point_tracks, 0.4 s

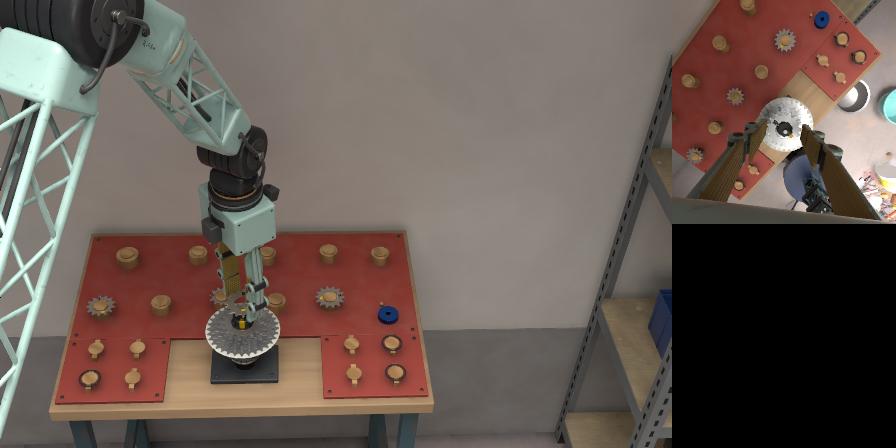R -169 130 1621, -2 75 67, 60 54 -59, 67. Base. Camera 1343, 3 -76 -65
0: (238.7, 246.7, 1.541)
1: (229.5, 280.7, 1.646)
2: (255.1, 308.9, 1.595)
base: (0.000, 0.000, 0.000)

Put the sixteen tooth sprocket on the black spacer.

0: (237.8, 256.8, 1.551)
1: (229.5, 292.5, 1.652)
2: (251.9, 317.2, 1.606)
